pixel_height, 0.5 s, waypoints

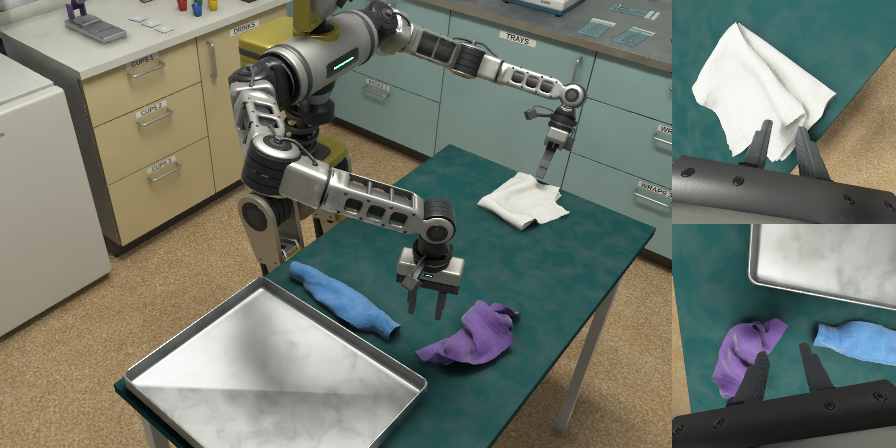R 173 883 873, 0 100 1, -95 0 30, 39. L 542 957 1445, -30 89 -35, 30 44 85, 30. Base. Camera 1003, 0 62 79, 100 -1 0

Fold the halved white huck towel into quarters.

R425308120 L546160081515479500504 B500500500
